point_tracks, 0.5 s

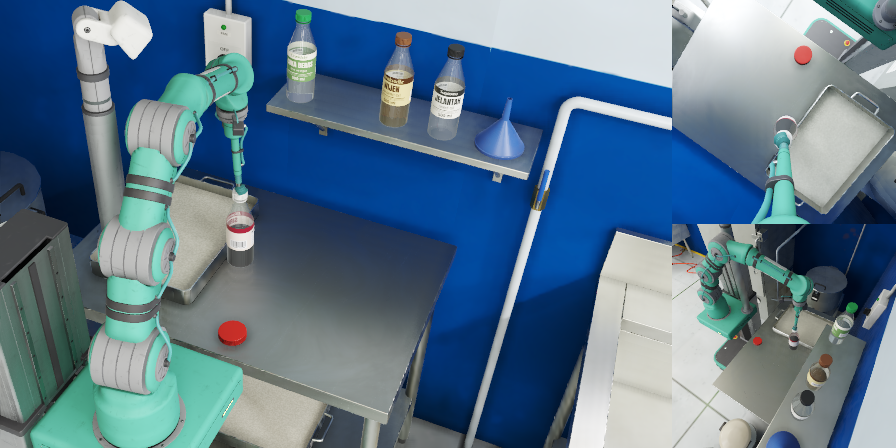R -229 -75 1870, 0 78 62, -91 25 -32, 40. Camera 1365, 6 -77 -64
0: (234.7, 148.7, 1.795)
1: (250.5, 188.4, 1.879)
2: (226.4, 194.3, 1.860)

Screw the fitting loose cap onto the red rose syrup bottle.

0: (238.2, 150.8, 1.794)
1: (248.6, 189.9, 1.882)
2: (224.4, 194.2, 1.860)
